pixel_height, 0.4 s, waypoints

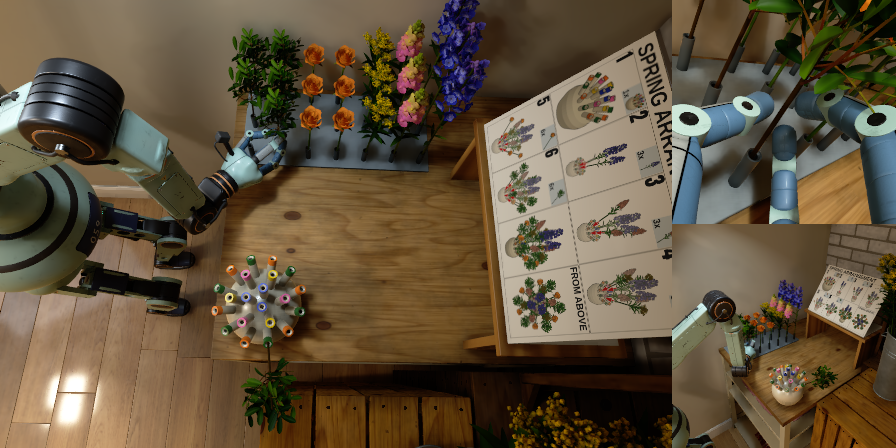R -93 859 492, 66 10 75, 75 2 -66, 18, tips 0 -16 147, 15 9 146, -15 9 147. Base. Camera 955, 4 95 32, 100 -4 0

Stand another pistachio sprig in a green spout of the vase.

R277137096500500500490t500511496i497498500m501499500 B500500500
